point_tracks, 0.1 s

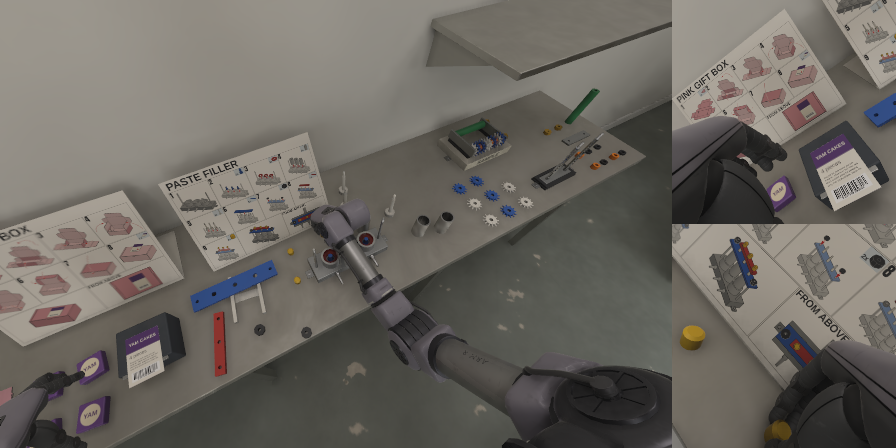R -44 30 875, 0 53 85, -74 -57 36, 12, tips 14 32 124, 21 59 126, 5 60 125, -11 40 63, -27 38 57. L -455 327 456, 0 53 85, 56 70 -44, 96, tips 15 12 123, 26 -105 124, 5 -106 125, -16 -106 122, -40 -102 103. Base. Head -34 58. Camera 776, 0 -53 -85
0: (320.1, 211.6, 0.773)
1: (325.2, 234.9, 0.869)
2: (318.2, 229.2, 0.880)
3: (0.014, 0.032, 0.124)
4: (0.021, 0.059, 0.126)
5: (0.005, 0.060, 0.125)
6: (-0.011, 0.040, 0.063)
7: (-0.027, 0.038, 0.057)
10: (-1.4, 417.3, 0.354)
11: (77.7, 446.5, 0.431)
12: (69.8, 378.5, 0.482)
13: (0.015, 0.012, 0.123)
14: (0.026, -0.105, 0.124)
15: (0.005, -0.106, 0.125)
16: (-0.016, -0.106, 0.122)
17: (-0.040, -0.102, 0.103)
base: (0.000, 0.000, 0.000)
head: (-0.592, 1.010)

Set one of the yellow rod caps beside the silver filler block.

0: (319.8, 208.5, 0.759)
1: (323.7, 231.4, 0.858)
2: (319.3, 227.8, 0.865)
3: (0.017, 0.049, 0.119)
4: (0.021, 0.049, 0.122)
5: (0.005, 0.054, 0.123)
6: (-0.011, 0.040, 0.060)
7: (-0.027, 0.038, 0.056)
10: (-1.5, 417.2, 0.354)
11: (77.7, 446.5, 0.431)
12: (69.8, 378.4, 0.482)
